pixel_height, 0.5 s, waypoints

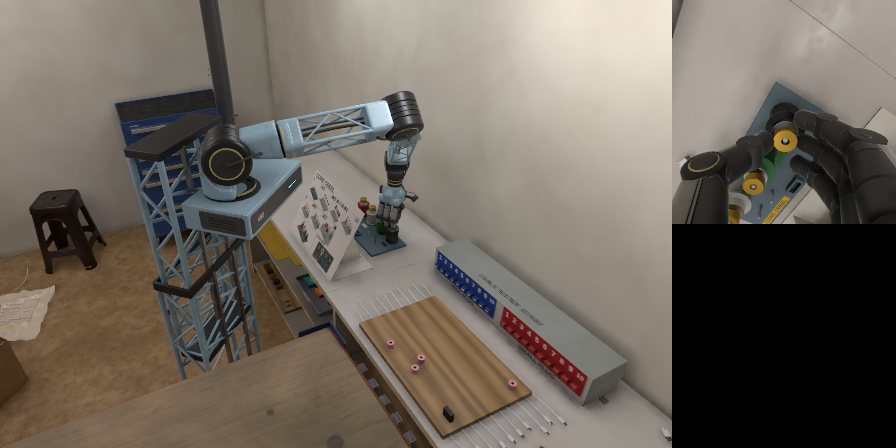R 209 1044 1669, -1 100 0, -59 0 -81, 25, tips 0 -24 175, 30 20 177, 0 24 179, -30 19 177. Base. Camera 1156, -1 53 85, 100 2 0

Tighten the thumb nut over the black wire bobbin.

R392221111499571501485t500505499i500500501m500492498r500500501 B500500500
